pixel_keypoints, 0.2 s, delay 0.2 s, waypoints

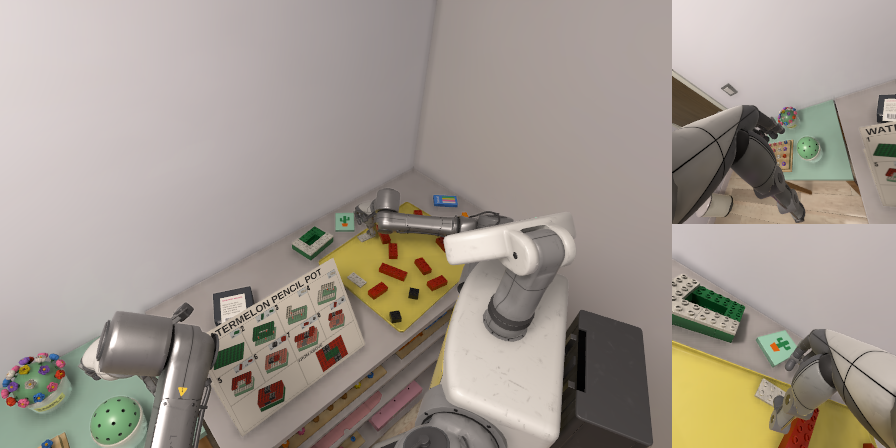R 106 18 1542, 1 73 68, -49 -59 64, 26, tips 15 21 122, 17 81 124, 7 47 80, -11 43 71. L -350 264 712, 1 73 68, 91 28 -32, 104, tips 9 10 133, 25 -112 135, 6 -113 135, -11 -113 131. Base. Camera 1913, -1 -73 -68

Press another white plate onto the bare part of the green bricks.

R529472505530512507525504502t500500500i500499500m499500500r500500500 L273669499 B500500500
